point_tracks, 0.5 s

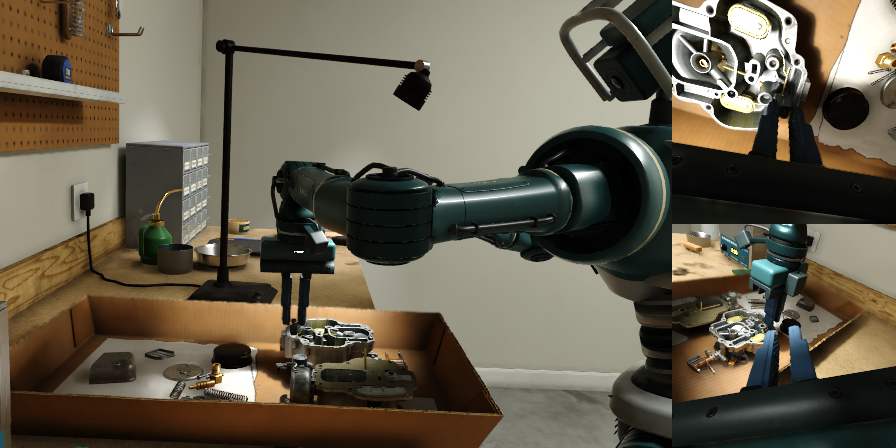R 60 33 1031, -72 27 -64, -66 -55 51, 12. L -65 143 914, -6 99 15, -99 -4 -15, 12. Camera 368, 6 -99 -16
0: (413.1, 223.0, 1.108)
1: (376.0, 246.9, 1.023)
2: (363.2, 236.5, 1.040)
10: (297.1, 238.8, 0.896)
11: (282.6, 314.6, 0.912)
12: (303.4, 314.9, 0.917)

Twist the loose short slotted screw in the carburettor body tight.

0: (413.0, 223.1, 1.108)
1: (375.9, 247.1, 1.023)
2: (363.1, 236.6, 1.040)
10: (296.9, 238.9, 0.896)
11: (288.9, 317.7, 0.899)
12: (297.0, 312.0, 0.929)
